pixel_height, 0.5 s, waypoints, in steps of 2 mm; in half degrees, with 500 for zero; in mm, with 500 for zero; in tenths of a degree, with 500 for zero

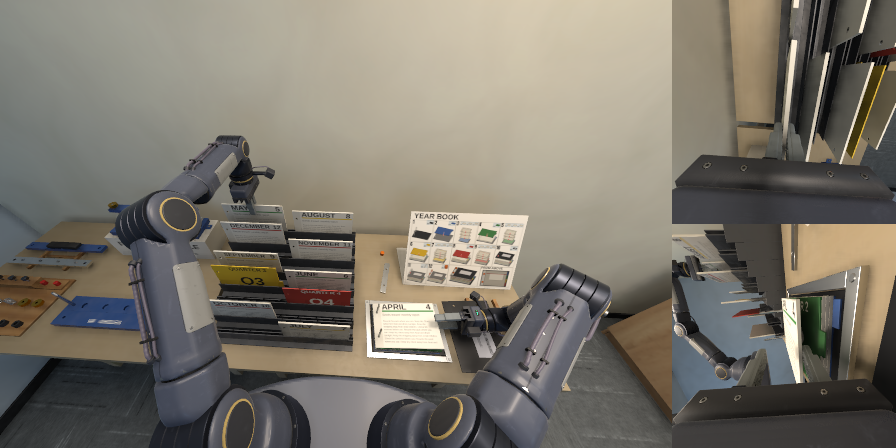R 332 741 296, -98 20 5, 20 98 -1, 50. L -285 508 584, 0 100 0, -6 0 -100, 5. Base. Camera 1594, 0 70 71, 100 0 0

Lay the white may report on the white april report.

R446315447529497503478 L240187601520500498495 B500500500
